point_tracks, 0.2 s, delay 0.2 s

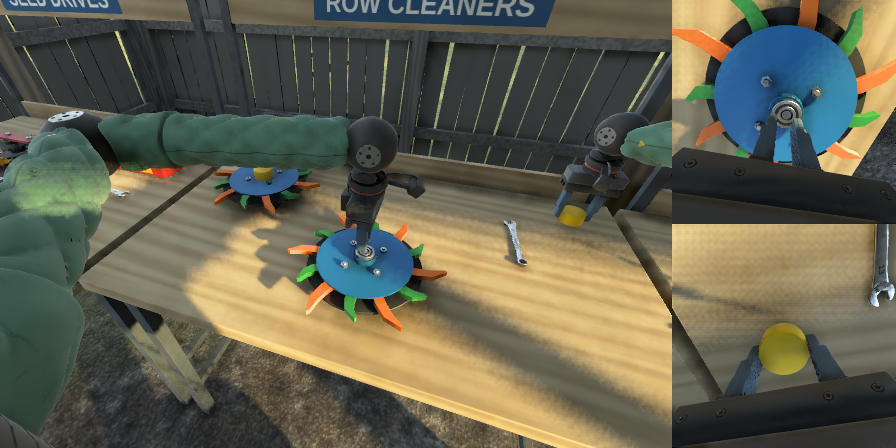R 599 -27 772, 0 78 63, -95 -20 24, 55. L 56 35 621, 0 78 63, -32 60 -74, 18. Base. Camera 517, -1 -78 -63
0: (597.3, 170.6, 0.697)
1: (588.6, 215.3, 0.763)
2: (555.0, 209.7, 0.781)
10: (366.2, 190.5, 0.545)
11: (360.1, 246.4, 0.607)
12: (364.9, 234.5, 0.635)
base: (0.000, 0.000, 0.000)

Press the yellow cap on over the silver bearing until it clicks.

0: (579.2, 155.3, 0.643)
1: (569.1, 204.4, 0.711)
2: (538.2, 199.4, 0.726)
10: (328.1, 154.4, 0.520)
11: (322.4, 221.9, 0.569)
12: (335.2, 200.2, 0.623)
